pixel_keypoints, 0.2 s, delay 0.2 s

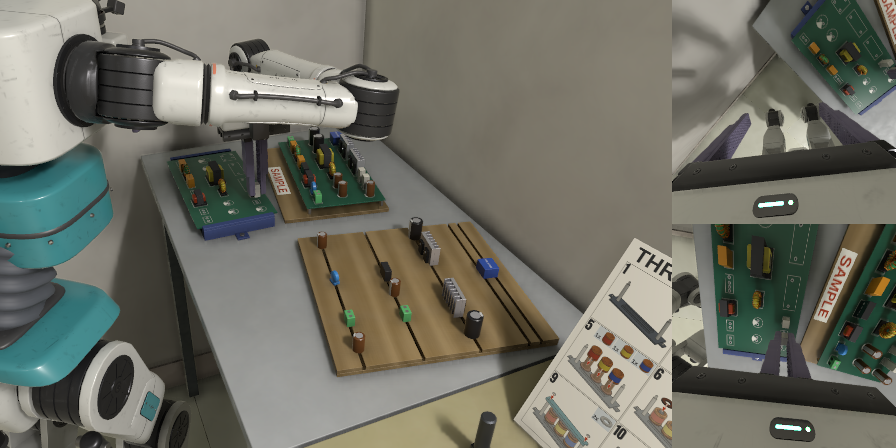R -159 -73 1189, -3 84 54, 91 -19 36, 11. L -448 -200 1152, -4 84 54, 97 15 -17, 128. Base. Camera 643, 3 -84 -54

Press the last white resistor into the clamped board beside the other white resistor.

R418368504416451505425449502 L257253500 B500500500
